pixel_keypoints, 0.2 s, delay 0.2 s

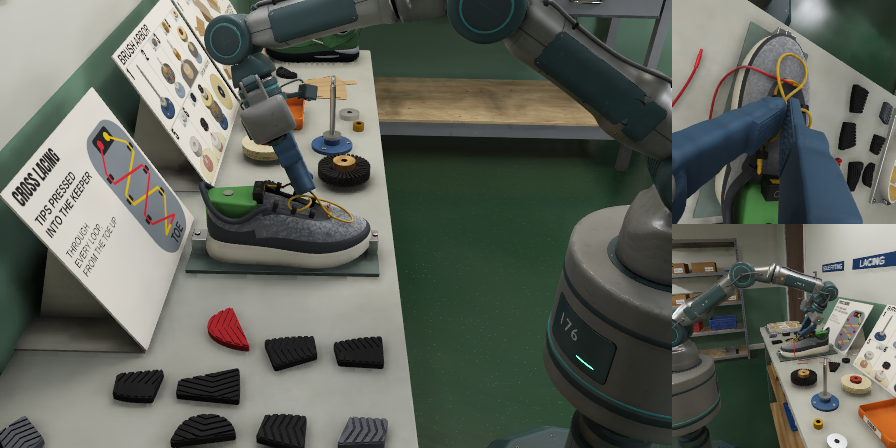R -52 -62 1073, 41 89 19, 3 20 -98, 1. Base. Camera 1502, 2 -84 -54

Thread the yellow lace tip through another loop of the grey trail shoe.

R431340504466440499467440503
